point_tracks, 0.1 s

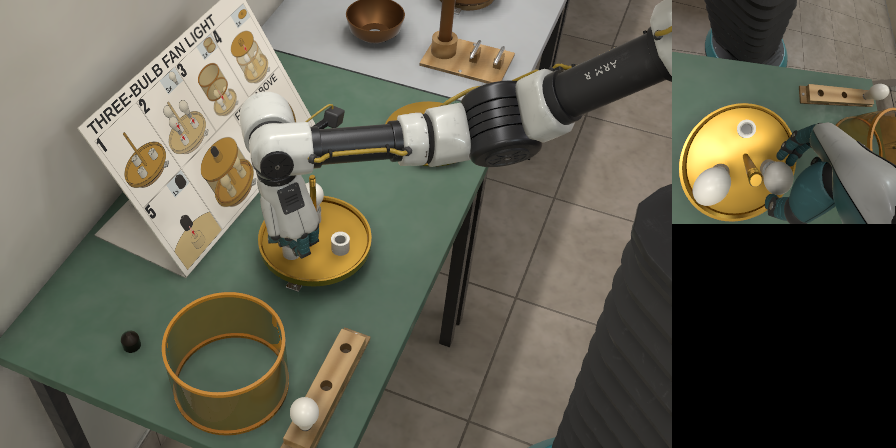R -71 1 1354, -20 26 94, 46 88 -15, 43, tips 15 17 124, 24 75 125, 6 76 125, -10 40 66, -21 39 59. Base. Camera 1115, -1 -66 -75
0: (302.2, 201.8, 1.240)
1: (280.6, 206.2, 1.358)
2: (298.9, 241.7, 1.349)
3: (0.015, 0.017, 0.124)
4: (0.024, 0.075, 0.125)
5: (0.006, 0.076, 0.125)
6: (-0.010, 0.040, 0.066)
7: (-0.021, 0.039, 0.059)
base: (0.000, 0.000, 0.000)

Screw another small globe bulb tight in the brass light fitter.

0: (317.9, 192.4, 1.252)
1: (275.0, 210.4, 1.352)
2: (306.1, 236.4, 1.356)
4: (0.024, 0.076, 0.125)
